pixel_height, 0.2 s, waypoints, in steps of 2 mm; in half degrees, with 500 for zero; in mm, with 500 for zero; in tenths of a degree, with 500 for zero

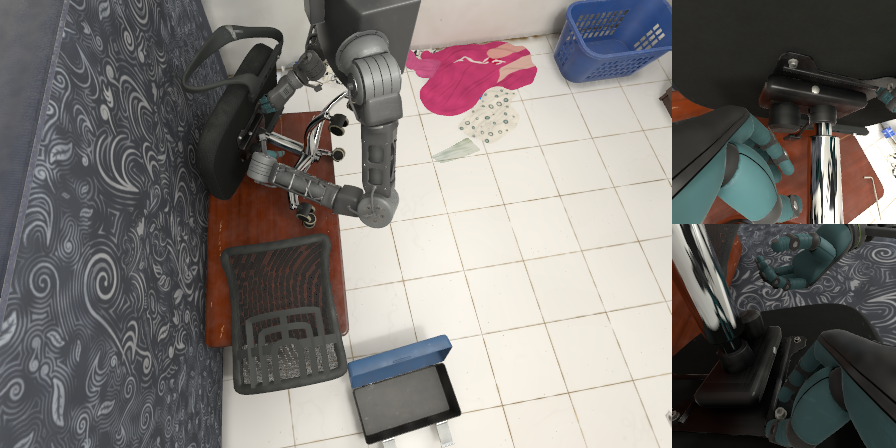R -243 1151 858, -75 63 19, -34 -13 -93, 11, tips 15 28 124, 15 66 126, 7 43 74, -10 40 66. L -190 1173 676, 53 62 58, 82 -55 -17, 22, tips 15 -29 124, 21 -66 126, 4 -66 125, -12 -66 122. Base. Camera 1839, 1 94 34, 100 -1 0

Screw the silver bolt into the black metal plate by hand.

R263105343543504483499t500500500i499500500m500499499r500500499 L276153333t500500500i500500500m500500499r500501500 B500500500
